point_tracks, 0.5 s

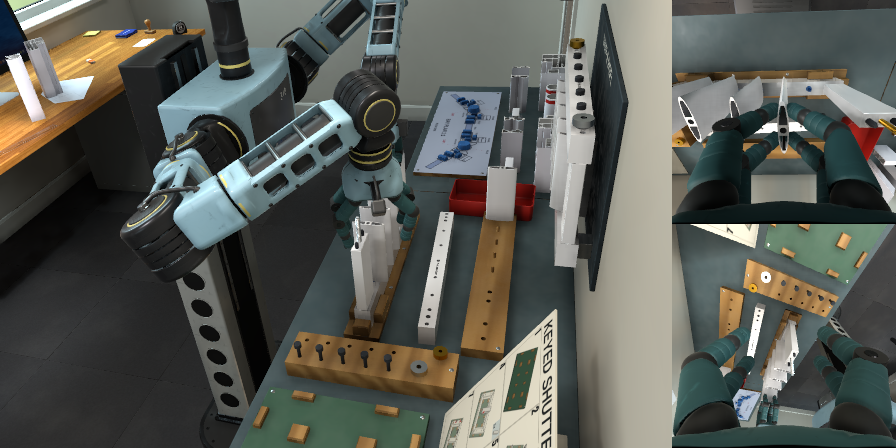R 60 6 907, 9 72 69, -99 13 0, 69, tips 19 -43 131, 19 43 131, -19 43 131, -19 -43 131. L 108 -108 1275, 10 83 55, 32 -55 77, 3, tips 19 8 131, 19 -11 131, -19 -9 131, -19 10 131. Base. Camera 834, -10 -82 -56
0: (370.0, 165.0, 0.824)
1: (403.6, 223.5, 0.906)
2: (345.1, 231.0, 0.907)
3: (0.019, -0.043, 0.131)
4: (0.019, 0.043, 0.131)
5: (-0.019, 0.043, 0.131)
6: (-0.019, -0.043, 0.131)
10: (382.3, 119.9, 1.210)
11: (387.1, 169.4, 1.284)
12: (384.4, 174.7, 1.266)
13: (0.019, 0.008, 0.131)
14: (0.019, -0.011, 0.131)
15: (-0.019, -0.009, 0.131)
16: (-0.019, 0.010, 0.131)
base: (0.000, 0.000, 0.000)

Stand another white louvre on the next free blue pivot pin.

0: (369.9, 165.0, 0.824)
1: (403.7, 223.5, 0.906)
2: (344.8, 231.1, 0.907)
3: (0.019, -0.044, 0.130)
10: (382.4, 125.7, 1.217)
11: (387.0, 174.9, 1.290)
12: (384.5, 179.5, 1.275)
13: (0.018, -0.008, 0.123)
14: (0.019, 0.015, 0.116)
15: (-0.019, 0.015, 0.116)
16: (-0.019, -0.014, 0.118)
